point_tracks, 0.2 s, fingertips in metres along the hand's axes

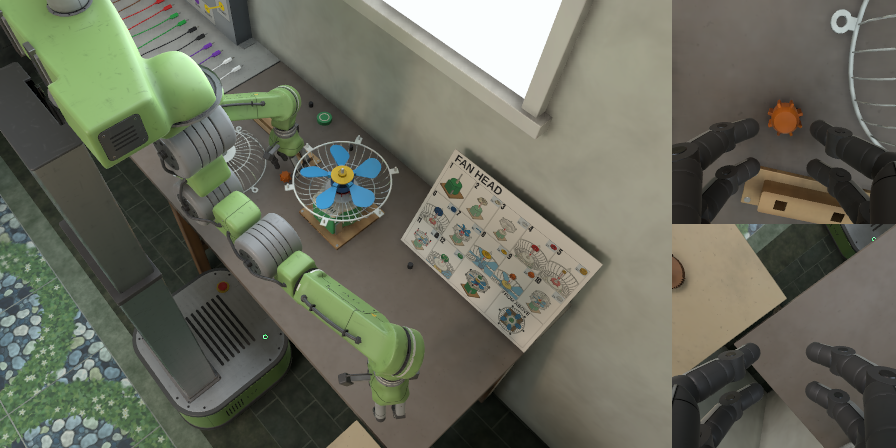R 94 335 1140, 0 53 85, -12 -84 53, 36, tips 19 -26 147, 18 26 146, -18 26 147, -18 -26 147. L -134 -165 1655, 0 53 84, -82 -49 30, 40, tips 18 28 147, 18 -28 146, -18 -28 146, -18 28 146. Base. Camera 1350, 0 -54 -84
0: (388.0, 374.9, 1.038)
1: (385.4, 408.1, 1.126)
2: (380.8, 379.7, 1.155)
3 thumb: (0.019, -0.026, 0.147)
4 index: (0.018, 0.026, 0.146)
5 middle: (-0.018, 0.026, 0.147)
6 ring: (-0.018, -0.026, 0.147)
10: (285.0, 137.0, 1.553)
11: (279.6, 160.1, 1.664)
12: (296.3, 169.7, 1.645)
13 thumb: (0.018, 0.028, 0.147)
14 index: (0.018, -0.028, 0.146)
15 middle: (-0.018, -0.028, 0.146)
16 ring: (-0.018, 0.028, 0.146)
base: (0.000, 0.000, 0.000)

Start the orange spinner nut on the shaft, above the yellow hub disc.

0: (388.0, 374.7, 1.038)
1: (385.4, 408.0, 1.125)
2: (380.7, 379.6, 1.155)
6 ring: (-0.018, -0.025, 0.147)
10: (285.6, 141.9, 1.570)
11: (280.2, 164.3, 1.680)
12: (296.9, 173.9, 1.662)
16 ring: (-0.018, 0.028, 0.147)
